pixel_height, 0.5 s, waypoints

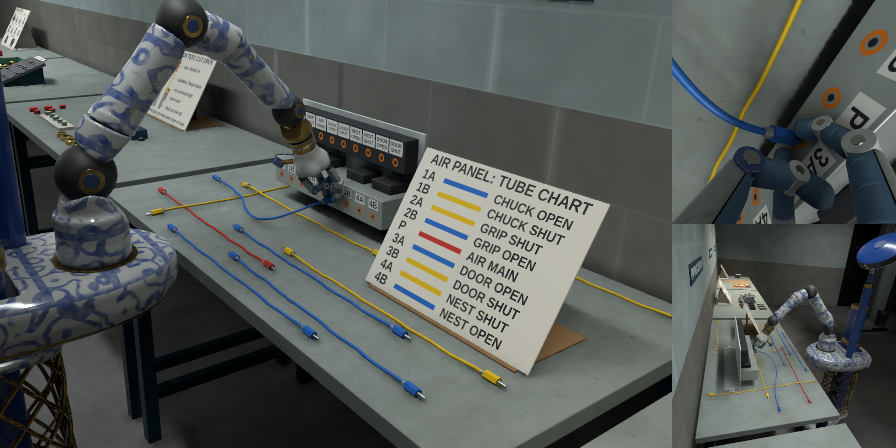R -11 532 1575, 35 90 26, 73 -44 53, 29, tips 0 29 102, 17 9 147, -17 9 146. Base. Camera 609, 1 36 93, 100 -2 0

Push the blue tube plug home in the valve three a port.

R319200072505501492499t500500500i500500499m500500500 B500500500
